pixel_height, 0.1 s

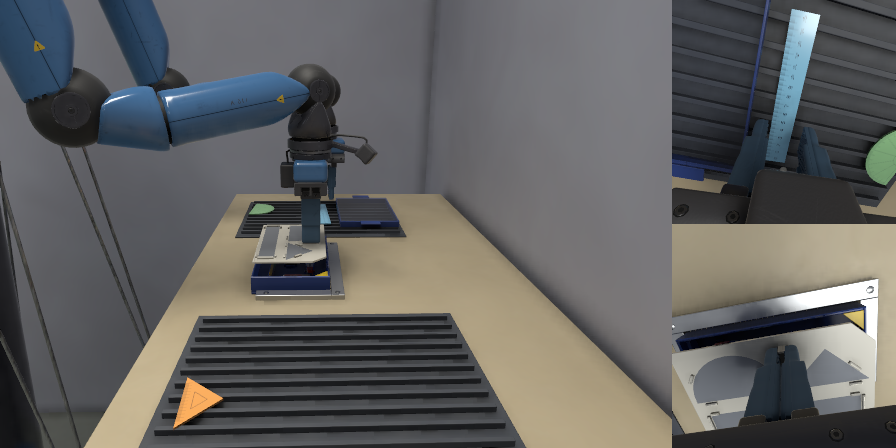R -37 253 794, 0 100 0, 5 0 -100, 5. L -29 268 1141, -1 100 0, -100 -1 -10, 31. Base. Camera 317, 0 29 96, 100 -1 0

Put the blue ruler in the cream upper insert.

R310238055500500500495 L321196040 B500500500
